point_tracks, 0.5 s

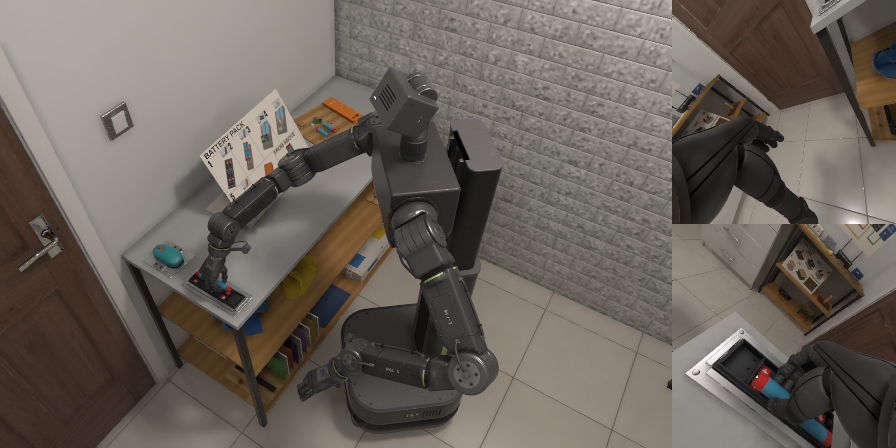R -347 183 1629, 9 58 81, -56 70 -44, 13, tips 13 26 104, 20 52 105, 5 53 105, -9 36 47, -18 35 43. L -44 445 1469, 1 67 74, 99 -10 7, 81, tips 13 10 103, 18 -89 104, 3 -89 105, -11 -90 102, -24 -88 86. Base. Camera 2116, -1 -67 -74
0: (208.9, 262.9, 1.531)
1: (223.8, 279.3, 1.636)
2: (216.6, 287.7, 1.621)
3: (0.013, 0.026, 0.104)
4: (0.020, 0.052, 0.105)
5: (0.005, 0.053, 0.105)
6: (-0.009, 0.036, 0.047)
7: (-0.018, 0.035, 0.043)
10: (317.3, 365.2, 1.381)
11: (337.3, 384.2, 1.473)
12: (300.5, 388.4, 1.466)
13: (0.013, 0.010, 0.103)
14: (0.018, -0.089, 0.104)
15: (0.003, -0.089, 0.105)
16: (-0.011, -0.090, 0.102)
17: (-0.024, -0.088, 0.086)
base: (0.000, 0.000, 0.000)

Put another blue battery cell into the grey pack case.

0: (209.3, 264.1, 1.535)
1: (222.7, 282.0, 1.637)
2: (218.3, 287.1, 1.628)
3: (0.014, 0.035, 0.102)
4: (0.019, 0.047, 0.104)
5: (0.005, 0.049, 0.104)
6: (-0.009, 0.035, 0.047)
7: (-0.018, 0.034, 0.044)
10: (317.2, 365.1, 1.381)
11: (337.2, 384.1, 1.473)
12: (300.5, 388.4, 1.466)
